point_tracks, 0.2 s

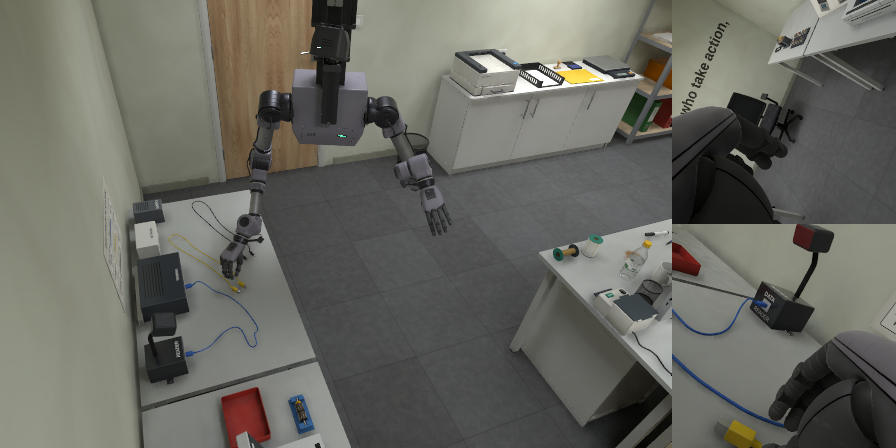R -429 214 1982, -7 93 36, -50 28 -82, 19, tips 15 30 124, 22 64 125, 5 64 125, -11 40 66, -27 37 60. L 362 -2 1743, 35 79 50, 1 -54 84, 96, tips 15 12 123, 26 -105 124, 5 -106 125, -16 -106 122, -40 -102 103. Base. Camera 1535, 6 -76 -65
0: (232.6, 248.0, 1.939)
1: (236.0, 272.4, 1.998)
2: (229.7, 275.8, 1.966)
3: (0.015, 0.030, 0.124)
4: (0.022, 0.064, 0.125)
5: (0.005, 0.064, 0.125)
6: (-0.011, 0.040, 0.066)
7: (-0.027, 0.037, 0.060)
10: (424.7, 195.9, 1.683)
11: (430.6, 214.3, 1.792)
12: (435.7, 231.2, 1.694)
13: (0.015, 0.012, 0.123)
14: (0.026, -0.105, 0.124)
15: (0.005, -0.106, 0.125)
16: (-0.016, -0.106, 0.122)
17: (-0.040, -0.102, 0.103)
base: (0.000, 0.000, 0.000)

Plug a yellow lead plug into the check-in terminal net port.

0: (232.8, 249.7, 1.937)
1: (235.8, 274.0, 1.996)
2: (229.5, 277.4, 1.964)
6: (-0.011, 0.040, 0.067)
10: (424.7, 195.9, 1.683)
11: (430.6, 214.4, 1.792)
12: (435.7, 231.2, 1.694)
